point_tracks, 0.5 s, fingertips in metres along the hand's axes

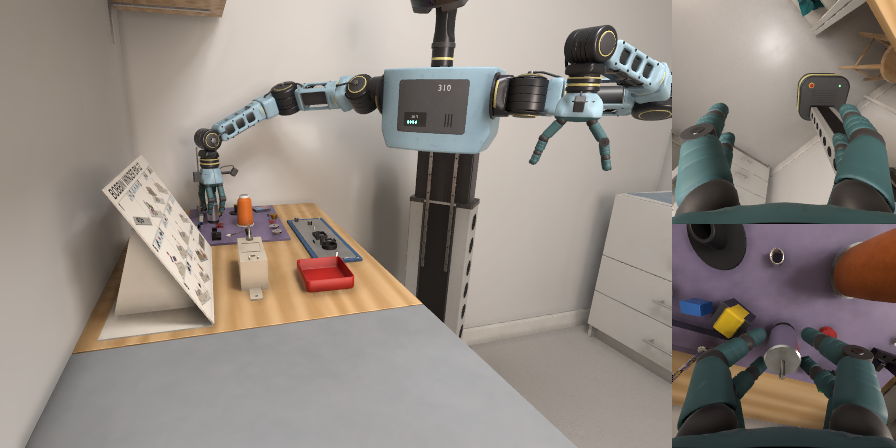R -402 -52 1353, -2 96 29, 57 25 -78, 35, tips 19 -26 131, 19 26 131, -19 26 131, -19 -26 131. L 486 -133 863, -2 96 29, -86 -16 48, 112, tips 19 66 131, 19 -66 131, -19 -66 131, -19 66 131. Base. Camera 406, 2 -96 -29
0: (209.2, 170.5, 1.317)
1: (209.0, 205.2, 1.374)
2: (214.7, 209.0, 1.331)
3 thumb: (0.019, -0.026, 0.131)
4 index: (0.019, 0.026, 0.131)
5 middle: (-0.019, 0.026, 0.131)
6 ring: (-0.019, -0.026, 0.131)
10: (579.4, 99.0, 0.828)
11: (534.0, 156.5, 0.894)
12: (605.7, 162.0, 0.831)
13 thumb: (0.019, 0.066, 0.131)
14 index: (0.019, -0.066, 0.131)
15 middle: (-0.019, -0.066, 0.131)
16 ring: (-0.019, 0.066, 0.131)
base: (0.000, 0.000, 0.000)

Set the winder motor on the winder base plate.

0: (209.3, 170.5, 1.318)
1: (210.8, 206.3, 1.361)
2: (212.9, 207.7, 1.345)
3 thumb: (0.019, -0.006, 0.126)
4 index: (0.019, -0.001, 0.122)
5 middle: (-0.019, -0.001, 0.122)
6 ring: (-0.019, 0.001, 0.123)
10: (579.3, 99.0, 0.828)
11: (533.9, 156.5, 0.894)
12: (605.6, 162.0, 0.831)
